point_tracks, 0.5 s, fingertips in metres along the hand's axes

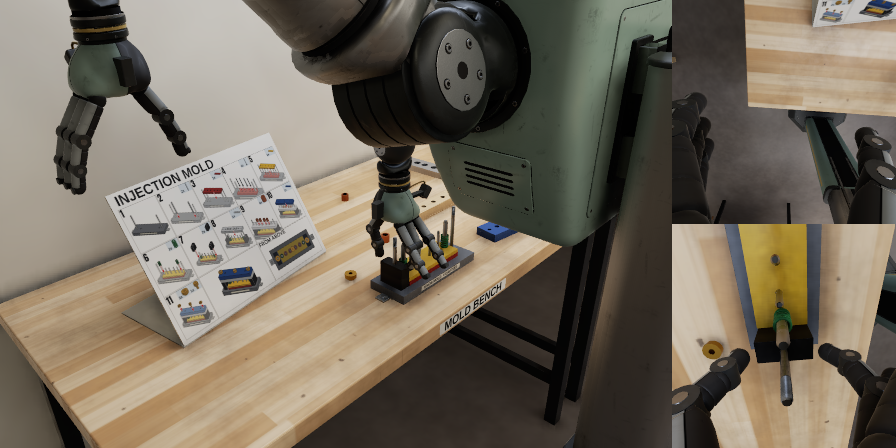R 117 64 1140, 5 91 42, 69 28 -67, 62, tips 0 -41 145, 23 102 130, 0 39 147, -23 95 136. L -263 -81 727, 4 89 45, 72 -33 60, 126, tips 0 76 145, 23 -74 147, 0 -74 147, -23 -74 147. Base. Camera 655, -4 -89 -45
0: (393.5, 199.3, 1.089)
1: (378.5, 248.8, 1.167)
2: (409.8, 261.7, 1.112)
3 thumb: (0.000, -0.041, 0.145)
4 index: (0.023, 0.102, 0.130)
5 middle: (0.000, 0.039, 0.147)
6 ring: (-0.023, 0.095, 0.136)
10: (106.7, 62.3, 0.673)
11: (178.5, 144.3, 0.771)
12: (69.5, 175.2, 0.683)
13 thumb: (0.000, 0.076, 0.145)
14 index: (0.023, -0.074, 0.147)
15 middle: (0.000, -0.074, 0.147)
16 ring: (-0.023, -0.074, 0.147)
base: (0.000, 0.000, 0.000)

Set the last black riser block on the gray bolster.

0: (402.7, 150.2, 1.112)
1: (386.9, 201.2, 1.193)
2: (418.6, 212.9, 1.133)
3 thumb: (0.000, -0.044, 0.145)
5 middle: (0.000, 0.042, 0.147)
6 ring: (-0.023, 0.102, 0.129)
10: (106.7, 62.3, 0.673)
11: (178.5, 144.3, 0.771)
12: (69.5, 175.2, 0.682)
